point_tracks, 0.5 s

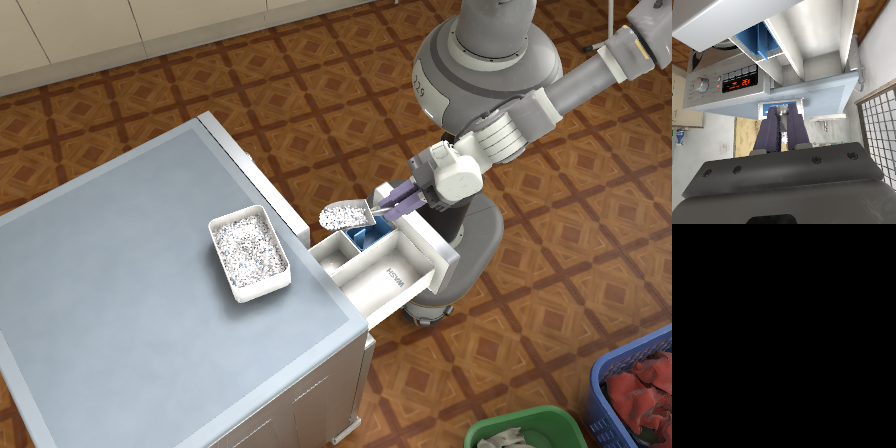R 96 -26 975, -75 51 42, 36 85 -39, 14. Camera 1021, 2 -52 -85
0: (445.9, 170.8, 0.924)
1: (385.5, 200.0, 0.982)
2: (393.2, 216.2, 0.968)

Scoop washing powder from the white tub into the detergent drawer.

0: (488.1, 183.7, 0.907)
1: (433.0, 208.1, 0.992)
2: (437.4, 218.2, 0.988)
